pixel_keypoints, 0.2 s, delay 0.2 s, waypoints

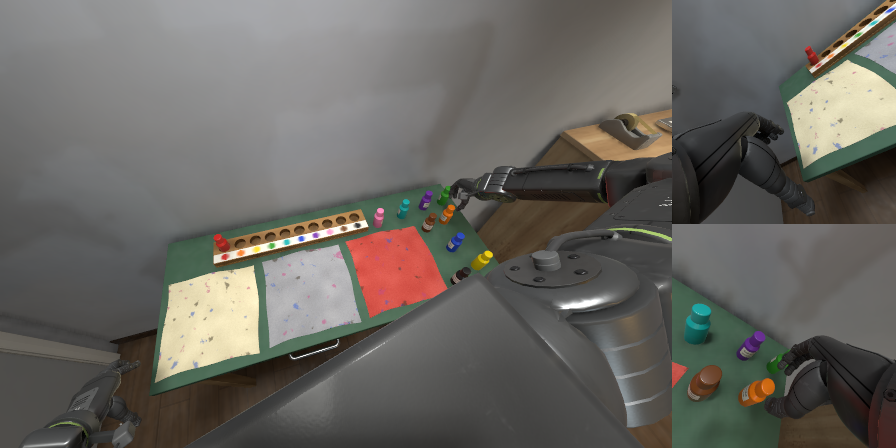R 379 -70 771, 0 57 82, -3 -82 57, 39, tips 12 13 104, 20 65 105, 5 65 105, -9 34 55, -18 33 50. L -383 319 463, 0 57 82, 47 72 -51, 81, tips 13 10 103, 18 -89 104, 3 -90 105, -11 -90 102, -24 -88 86. Base. Head -28 55. Camera 1500, 0 -57 -82

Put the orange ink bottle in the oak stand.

R631437541617485537611465535t500500500i500500500r500500500l501500499 L245747501300793500298708500 B500499500 E500500
